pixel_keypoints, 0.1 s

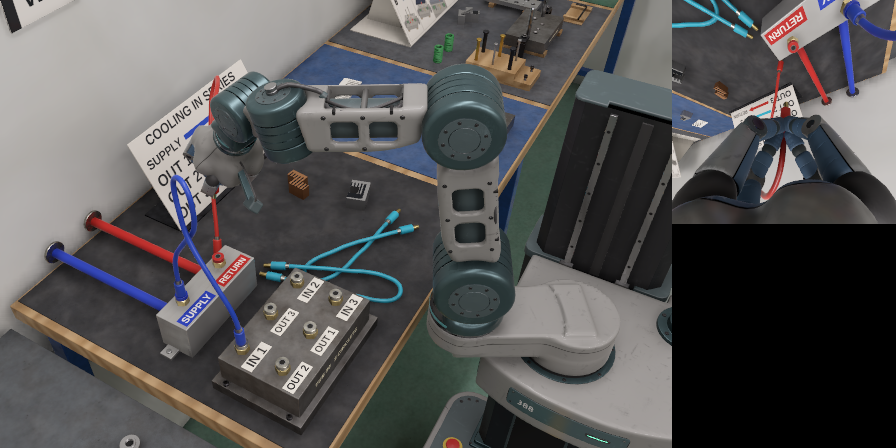R -192 -79 1149, -30 27 92, -88 -45 -15, 0, tips 0 -7 159, 9 0 160, 0 13 156, -12 0 156. Base. Camera 1833, 0 -73 -69

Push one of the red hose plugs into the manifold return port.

R394393500385434500377427500t500537470i449500450m500458462r543500461 B500500500
